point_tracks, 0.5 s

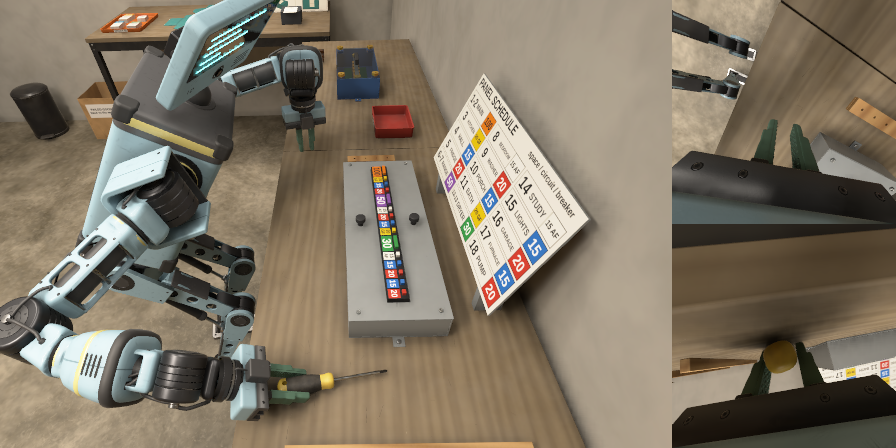R -65 291 700, 85 26 46, -19 -66 73, 33. L -85 -225 1117, 2 73 69, 96 -21 20, 20. Base. Camera 1565, -2 -73 -68
0: (234.5, 379.1, 0.644)
1: (300.7, 398.9, 0.681)
2: (297.1, 370.6, 0.719)
10: (302.2, 105.9, 1.034)
11: (312.0, 143.7, 1.121)
12: (298.6, 146.0, 1.113)
base: (0.000, 0.000, 0.000)

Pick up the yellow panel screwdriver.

0: (230.0, 371.3, 0.607)
1: (300.1, 388.6, 0.648)
2: (295.4, 366.8, 0.681)
